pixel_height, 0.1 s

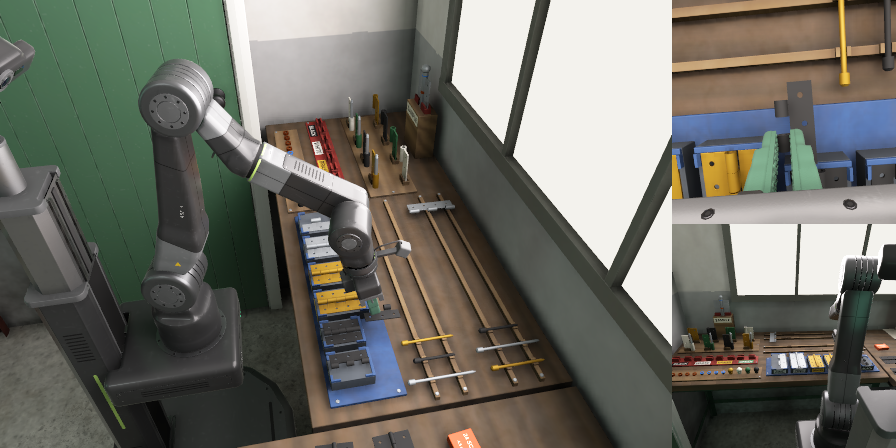R 65 820 712, 22 97 5, 18 1 -98, 10. Base. Camera 881, -1 64 77, 100 2 0

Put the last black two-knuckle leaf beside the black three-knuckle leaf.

R359326060500500497490 B500500500
